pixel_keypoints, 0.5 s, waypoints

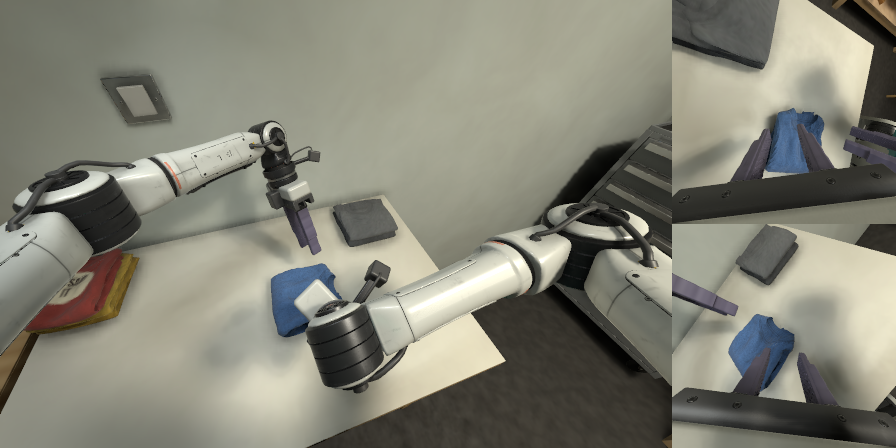R -5 173 488, -5 23 97, 71 69 -13, 49. L -66 51 606, 28 86 44, 57 22 -79, 48. Base. Head 3 46. Camera 574, 0 -70 -72

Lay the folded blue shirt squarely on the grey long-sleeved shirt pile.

R483650506481606510496654505 L447470515472543485464529509 B500500500
